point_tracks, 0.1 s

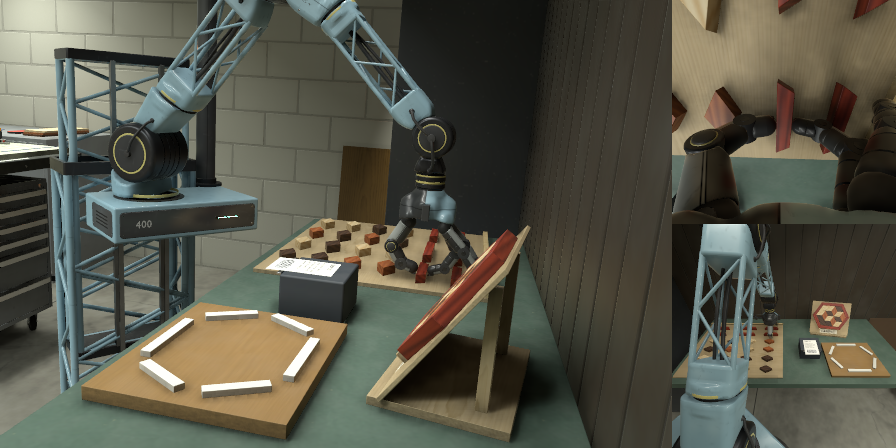R 179 100 1194, -5 98 21, 97 10 -22, 19, tips 0 -22 158, 30 116 164, 0 20 160, -30 116 164. Base. Camera 361, 6 -98 -21
0: (426.4, 214.5, 1.169)
1: (412.1, 270.1, 1.199)
2: (430.8, 272.3, 1.190)
3: (0.000, -0.022, 0.158)
4: (0.030, 0.116, 0.164)
5: (0.000, 0.020, 0.160)
6: (-0.030, 0.116, 0.164)
base: (0.000, 0.000, 0.000)

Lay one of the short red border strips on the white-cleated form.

0: (426.6, 214.5, 1.169)
1: (411.4, 270.0, 1.199)
2: (431.7, 272.4, 1.190)
3: (0.000, -0.023, 0.158)
4: (0.030, 0.118, 0.163)
5: (0.000, 0.021, 0.160)
6: (-0.030, 0.117, 0.163)
